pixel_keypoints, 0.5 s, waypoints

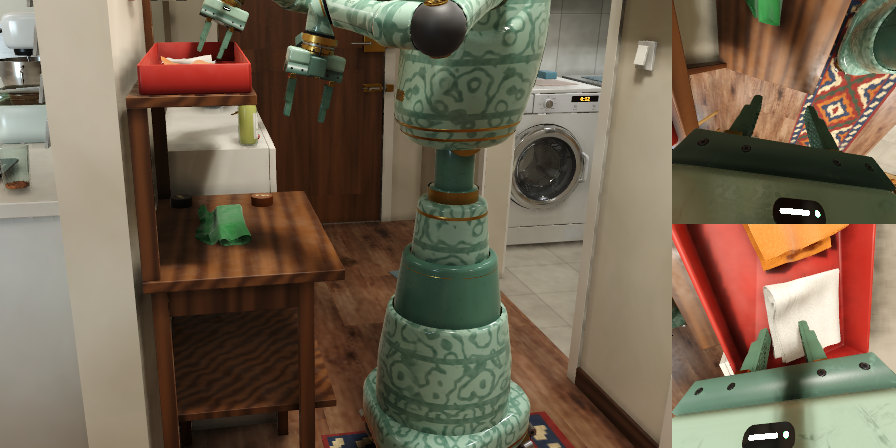R -313 -432 1761, -36 93 4, -89 -34 -30, 40. L -62 -221 1407, -21 94 27, 96 15 24, 59. Base. Camera 1324, 0 -95 -31

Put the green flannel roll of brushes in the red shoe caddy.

R390145487387219491363204491 L480243500 B500500500
